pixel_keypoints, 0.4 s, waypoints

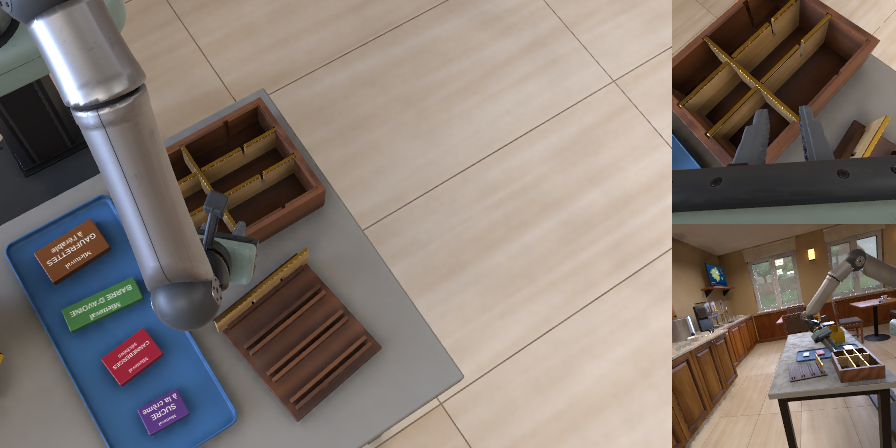R -151 6 1112, 7 -33 94, 98 17 -1, 27. Camera 1148, 5 -36 -93

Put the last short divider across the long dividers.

R360602484391549486419578479
